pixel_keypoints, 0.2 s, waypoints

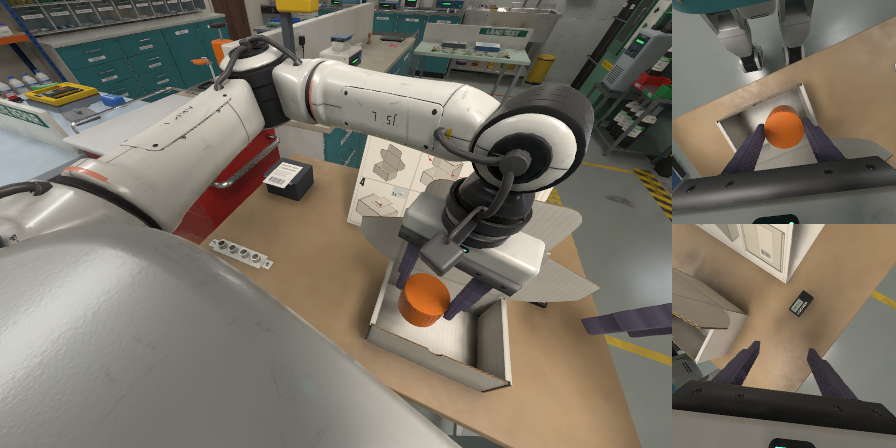R 463 171 379, -27 52 81, 96 15 22, 88. L 142 111 362, 0 67 74, -78 -46 41, 69. Base. Head 37 48. Camera 506, 0 -67 -74

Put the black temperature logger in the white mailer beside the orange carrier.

R831586676722614659777633597 L618537500565582495613626505 B500500500 E500499
